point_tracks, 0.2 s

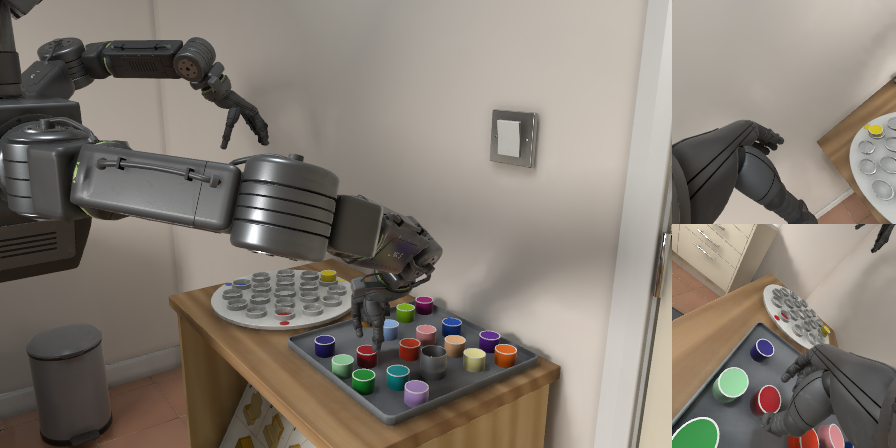R 50 181 949, 1 96 27, -43 -24 87, 27, tips 13 12 104, 12 67 105, 5 36 62, -8 34 55, -18 32 50. L -198 -177 1299, 1 96 27, -82 16 -55, 81, tips 13 10 103, 18 -89 104, 3 -90 105, -11 -90 102, -24 -88 86. Base. Camera 481, -1 -96 -27
0: (367.1, 265.6, 0.917)
1: (373.9, 343.0, 0.928)
2: (359.8, 331.0, 0.970)
3: (0.013, 0.012, 0.104)
4: (0.012, 0.067, 0.105)
5: (0.005, 0.036, 0.062)
6: (-0.008, 0.034, 0.055)
7: (-0.018, 0.032, 0.050)
10: (241.3, 85.4, 1.267)
11: (222.8, 143.9, 1.271)
12: (264.4, 139.9, 1.327)
13: (0.013, 0.010, 0.103)
14: (0.018, -0.089, 0.104)
15: (0.003, -0.090, 0.105)
16: (-0.011, -0.090, 0.102)
17: (-0.024, -0.088, 0.086)
base: (0.000, 0.000, 0.000)

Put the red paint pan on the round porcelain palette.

0: (367.1, 267.3, 0.918)
1: (373.9, 344.6, 0.929)
2: (359.8, 332.5, 0.970)
5: (0.005, 0.037, 0.062)
10: (241.3, 85.4, 1.267)
11: (222.9, 143.9, 1.271)
12: (264.5, 139.9, 1.327)
